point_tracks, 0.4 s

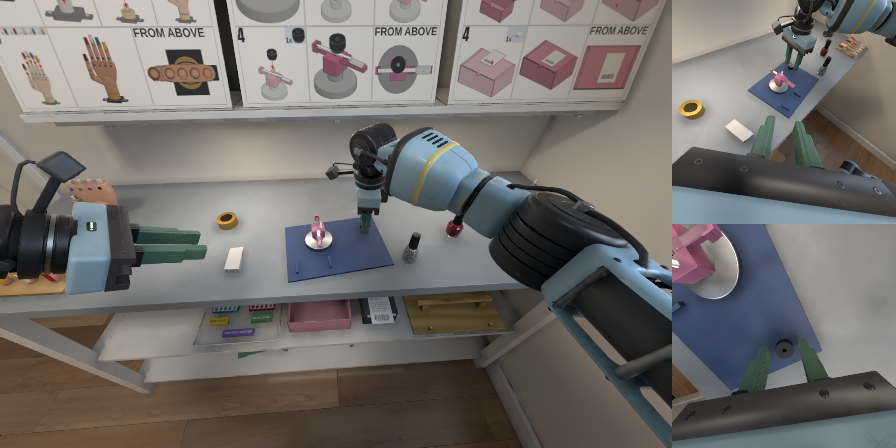R 74 -4 595, 1 73 68, 6 -68 73, 40. L -212 31 344, 64 7 76, 61 55 -57, 26. Base. Head -1 43. Camera 1211, 0 -73 -68
0: (368.0, 181.9, 0.513)
1: (364.1, 229.8, 0.573)
2: (363.5, 214.0, 0.616)
10: (69.7, 243.0, 0.252)
11: (196.3, 253.3, 0.331)
12: (188.4, 234.8, 0.357)
base: (0.000, 0.000, 0.000)
head: (-0.026, 0.752)

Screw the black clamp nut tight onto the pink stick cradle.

0: (367.7, 183.1, 0.515)
1: (363.7, 226.7, 0.585)
2: (363.4, 218.3, 0.609)
10: (69.5, 243.0, 0.252)
11: (196.2, 253.3, 0.330)
12: (188.3, 234.8, 0.357)
head: (-0.027, 0.749)
